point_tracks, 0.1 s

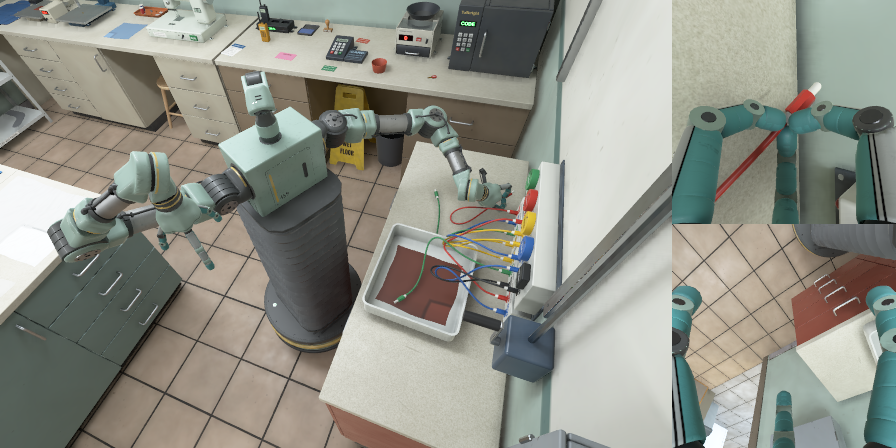R -341 44 873, 8 60 79, 99 -11 -2, 142, tips 0 -82 147, 71 41 147, -71 41 147. L 643 -98 1363, 80 8 60, 48 -69 -55, 5, tips 0 13 131, 9 -2 134, -8 -2 133. Base. Camera 1132, -8 -60 -79
0: (174.9, 210.1, 0.778)
1: (164.0, 244.6, 0.875)
2: (228.9, 237.4, 0.871)
3: (0.000, -0.082, 0.147)
4: (0.071, 0.041, 0.147)
5: (-0.071, 0.041, 0.147)
10: (485.4, 193.4, 1.291)
11: (504.9, 195.2, 1.356)
12: (500.1, 199.8, 1.369)
13: (0.000, 0.013, 0.131)
14: (0.009, -0.002, 0.134)
15: (-0.008, -0.002, 0.133)
base: (0.000, 0.000, 0.000)

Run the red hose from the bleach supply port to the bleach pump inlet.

0: (174.9, 210.1, 0.778)
1: (164.0, 244.7, 0.874)
2: (229.0, 237.4, 0.871)
10: (484.9, 193.7, 1.289)
11: (505.0, 194.7, 1.352)
12: (501.3, 198.6, 1.363)
14: (0.000, 0.000, 0.128)
15: (-0.001, 0.000, 0.129)
